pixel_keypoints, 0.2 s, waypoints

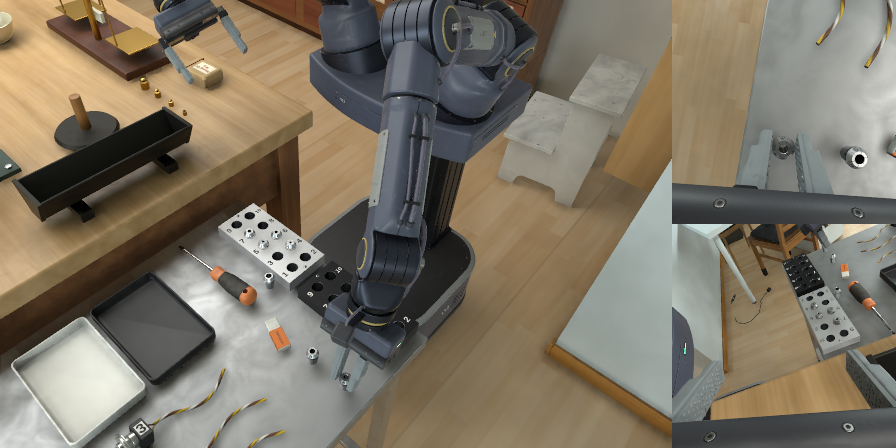R -230 -310 1004, 57 82 2, -79 56 -25, 110. L 15 232 804, -25 84 48, -79 -46 40, 20. Camera 787, 3 -69 -73

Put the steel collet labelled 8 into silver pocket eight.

R343179500408232500350281500 L531616473499697474517718476
